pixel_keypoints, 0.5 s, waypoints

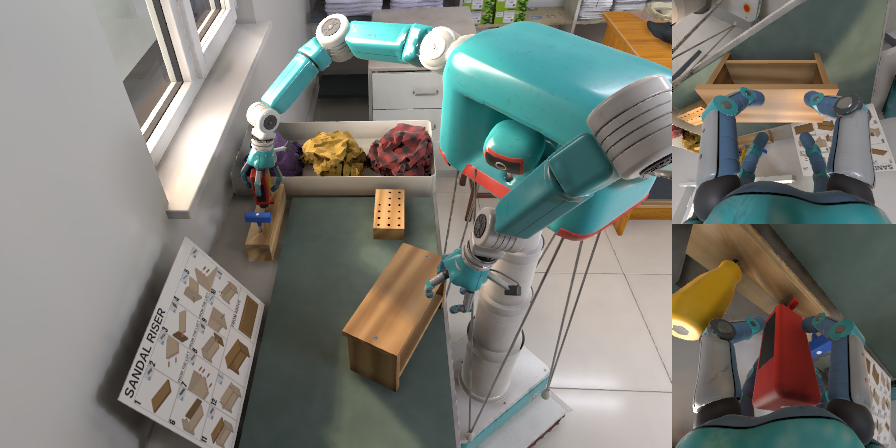R -217 -110 1493, -10 82 56, -10 55 -83, 57, tips 0 -35 123, 34 0 122, 0 36 123, -36 0 123. L 220 133 1010, -23 58 78, 22 82 -54, 60, tips 0 37 123, 36 0 123, 0 -37 123, -37 0 123. Base. Camera 1090, -7 -73 -68

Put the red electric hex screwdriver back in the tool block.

R422352464425401470418422462t500494500i508500500m500506500r495500500 L637552500616624502603575498t500500500i500500500m500500500r500500500 B500500500
